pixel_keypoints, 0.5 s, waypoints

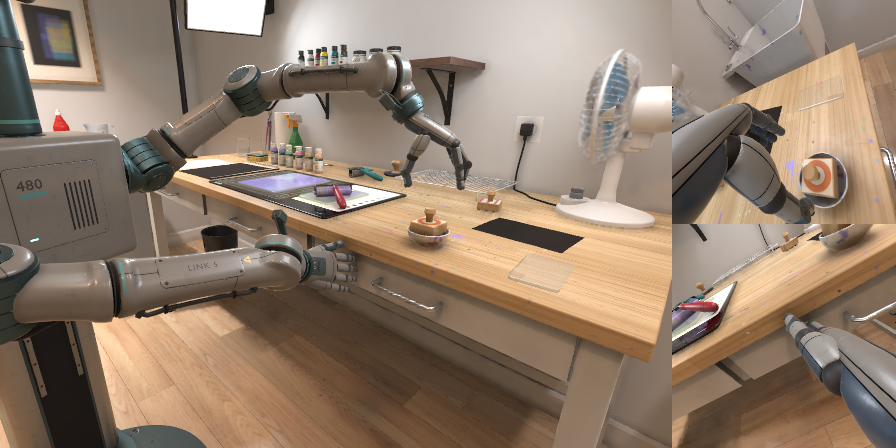R -58 88 790, -33 18 93, 94 6 32, 24, tips 56 104 74, 26 140 92, 4 146 100, -18 141 93, -40 120 81. L 193 -82 702, -1 95 32, -98 -8 20, 84, tips 15 2 122, 21 -96 121, 4 -97 123, -13 -98 119, -28 -96 101. Camera 383, 1 -95 -31

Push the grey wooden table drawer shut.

R488551498460558495483559500t501500500i500501500m507511485r500500500l500500500 L603343504575435501620440506t500490500i500512502m500507500r500511500l500509503
